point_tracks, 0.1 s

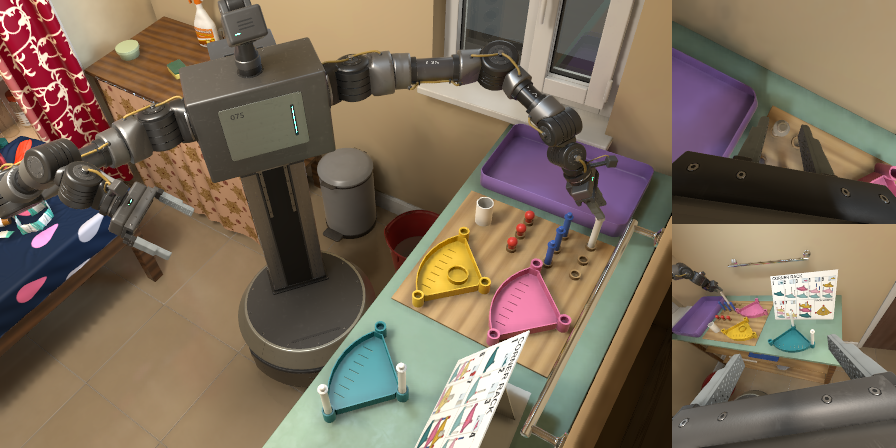R -330 16 1255, 87 45 20, -23 75 -62, 110. L 716 -42 1642, 61 66 44, -35 72 -59, 40. Base. Camera 1444, -10 -66 -75
0: (121.0, 204.3, 1.230)
1: (187.8, 207.6, 1.296)
2: (162.7, 254.9, 1.214)
10: (580.2, 176.9, 1.589)
11: (598.3, 215.4, 1.624)
12: (600.3, 199.8, 1.660)
base: (0.000, 0.000, 0.000)

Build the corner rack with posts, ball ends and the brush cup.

10: (580.0, 183.6, 1.605)
11: (597.9, 221.6, 1.640)
12: (599.9, 205.9, 1.676)
